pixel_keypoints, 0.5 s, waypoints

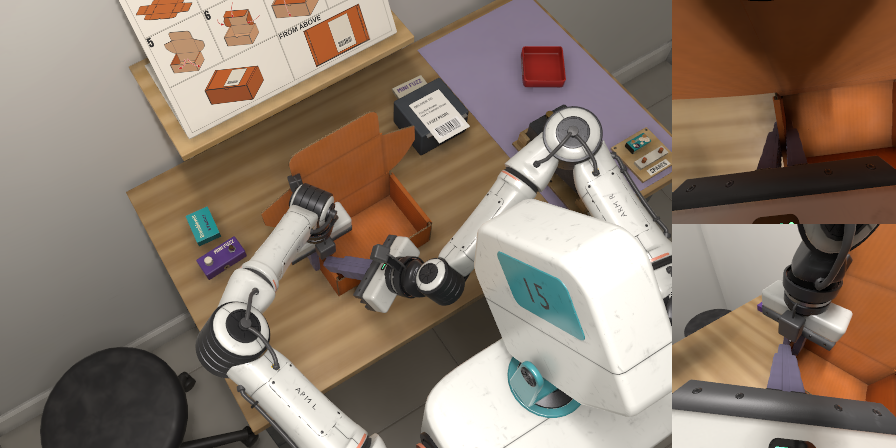R -5 75 1350, -66 -6 75, 49 -79 37, 0. L -33 73 1448, 2 40 92, 84 -50 20, 8. Base. Camera 1341, -7 -46 -89

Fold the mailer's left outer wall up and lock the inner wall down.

R542576510495571510500558510 L479525508486554507478562508 B500500500
